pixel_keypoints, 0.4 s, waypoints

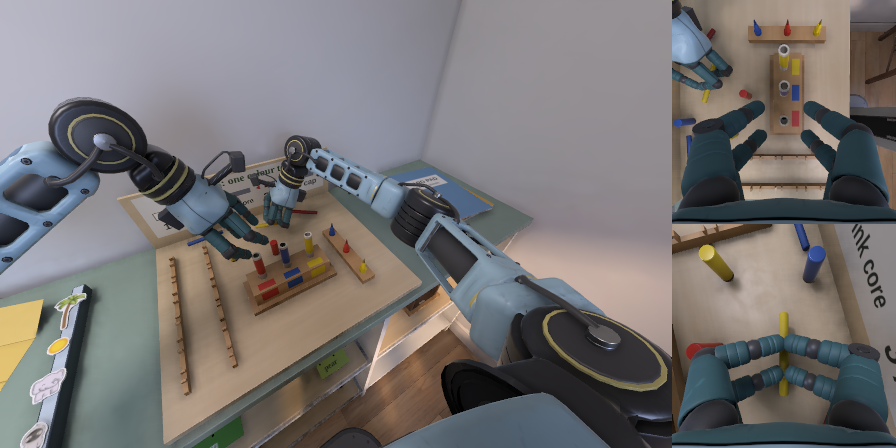R -180 -3 636, -48 75 45, -29 -62 72, 0, tips 19 -6 108, 19 7 108, -19 8 109, -19 -9 109. L -153 21 404, 39 51 77, 52 57 -64, 39, tips 19 28 131, 19 -28 131, -19 -28 131, -19 28 131. Base. Camera 469, 0 -75 -67

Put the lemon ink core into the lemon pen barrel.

R459417435435479410439476420t500500500i500499499m500498498r500502498 L352455500417531504408503496t500500500i500500500m500500500r500500500 B500500500
